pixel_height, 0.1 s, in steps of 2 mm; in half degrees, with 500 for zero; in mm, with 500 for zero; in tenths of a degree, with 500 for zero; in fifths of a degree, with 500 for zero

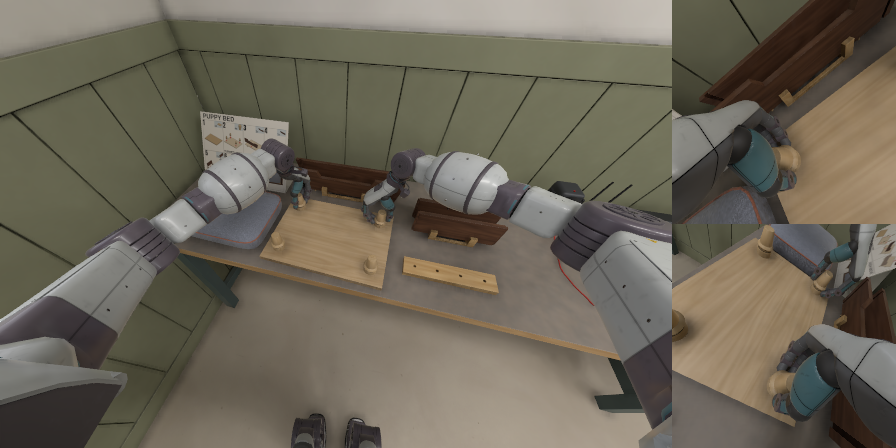R 173 652 578, 28 96 -9, -91 29 30, 37, tips 21 31 152, 34 87 155, 9 89 155. L -152 657 673, -11 96 -27, -35 -29 -89, 39, tips 21 -29 153, 34 -88 154, 8 -88 154. Base. Head 5 50. Camera 1526, 0 77 64, 100 0 0

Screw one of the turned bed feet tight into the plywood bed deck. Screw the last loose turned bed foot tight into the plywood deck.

R380217437500514500485t505534488i497482496m499480493 L299201434498514500485t504463488i497520495m500518494 B500500500 E500500
